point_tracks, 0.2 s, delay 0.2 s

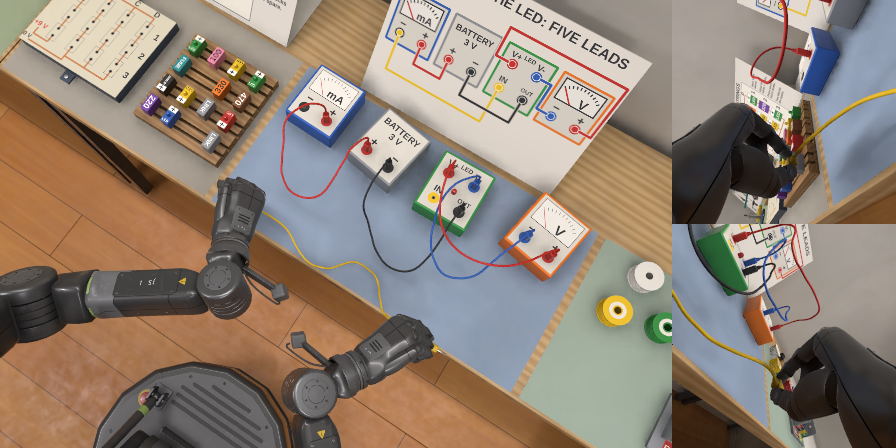R 144 196 975, 71 24 66, 50 -83 -24, 0, tips 15 37 124, 16 57 125, 7 44 64, -10 41 57, -21 41 52. L -178 -55 1045, -39 -36 84, -51 85 13, 0, tips 14 -37 124, 16 -57 125, 7 -44 65, -10 -41 58, -21 -40 52. Base. Camera 1873, -1 -26 -96
0: (374.0, 333.9, 0.896)
1: (419.6, 346.8, 0.978)
2: (426.1, 337.3, 0.973)
3: (0.015, 0.037, 0.124)
4: (0.016, 0.057, 0.125)
5: (0.007, 0.044, 0.064)
6: (-0.010, 0.041, 0.057)
7: (-0.021, 0.041, 0.052)
10: (252.9, 215.6, 0.944)
11: (231.3, 196.4, 1.046)
12: (236.8, 186.7, 1.044)
13: (0.014, -0.037, 0.124)
14: (0.016, -0.057, 0.125)
15: (0.007, -0.044, 0.065)
16: (-0.010, -0.041, 0.058)
17: (-0.021, -0.040, 0.052)
base: (0.000, 0.000, 0.000)

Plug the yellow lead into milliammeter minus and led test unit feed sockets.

0: (344.3, 340.0, 0.873)
1: (391.3, 333.6, 0.965)
2: (398.0, 325.6, 0.955)
3: (0.020, 0.069, 0.108)
4: (0.022, 0.026, 0.109)
5: (0.007, 0.044, 0.063)
6: (-0.010, 0.043, 0.056)
7: (-0.021, 0.041, 0.051)
10: (242.3, 206.9, 0.922)
11: (235.1, 182.6, 1.030)
12: (239.0, 172.4, 1.023)
13: (0.021, -0.069, 0.108)
14: (0.023, -0.025, 0.108)
15: (0.007, -0.045, 0.062)
16: (-0.011, -0.042, 0.057)
17: (-0.021, -0.041, 0.051)
